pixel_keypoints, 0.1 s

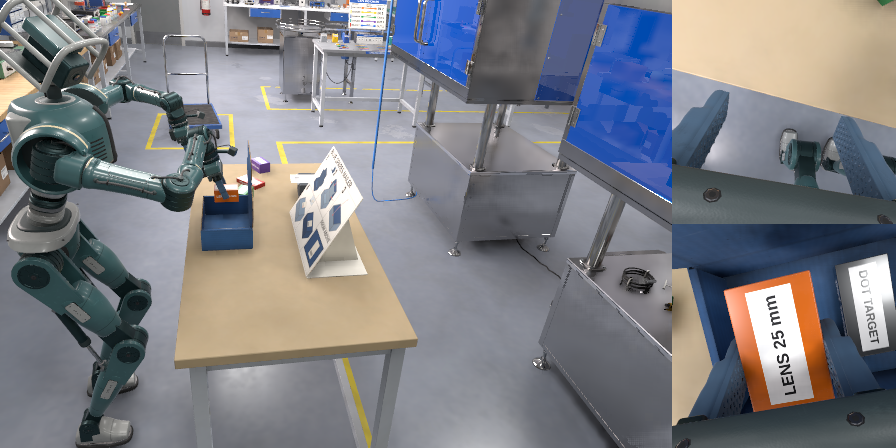R -377 -110 1669, 27 81 53, 21 48 -85, 51. L -547 -261 1859, 19 82 53, 25 49 -84, 80. Base. Camera 1686, 7 -87 -48

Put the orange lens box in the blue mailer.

R375407502389447499389458504 L344352500 B500500500
